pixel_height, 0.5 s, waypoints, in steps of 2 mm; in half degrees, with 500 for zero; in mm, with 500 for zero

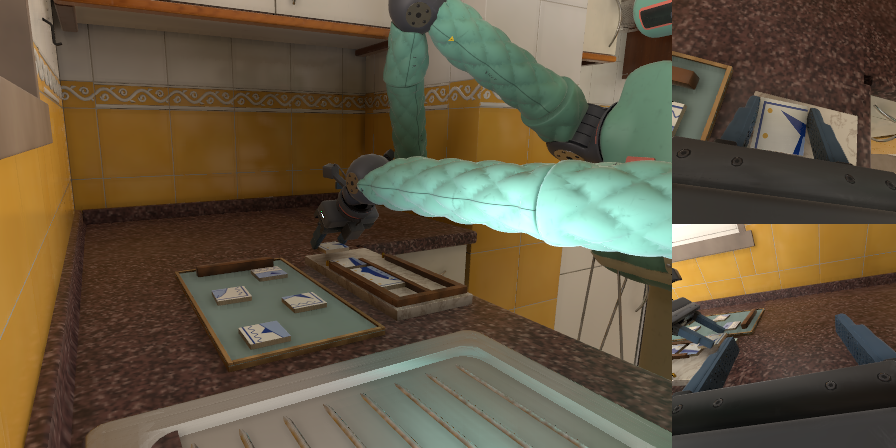R 42 149 1187, -85 1 -52, -52 -7 85, 110. L -14 225 927, -36 68 64, 87 0 49, 54. Camera 1189, 0 20 98, 100 0 0

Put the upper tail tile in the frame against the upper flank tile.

R351188520500499499500 L330244477500504500490
